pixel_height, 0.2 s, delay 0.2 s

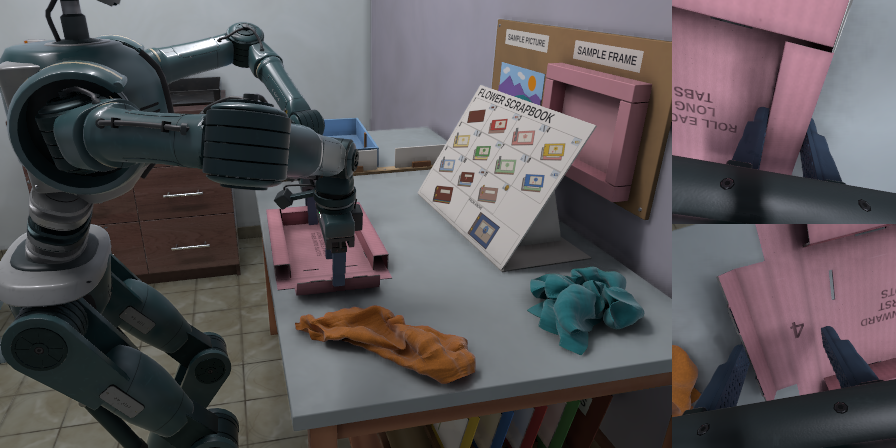R -12 460 852, -2 99 14, -16 -14 98, 70. L -65 489 1142, 1 100 0, -17 0 99, 30. Base. Camera 503, -1 41 91, 100 2 0

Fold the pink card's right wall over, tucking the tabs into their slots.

R334264041501500501499 L311220001500500501496 B500500500
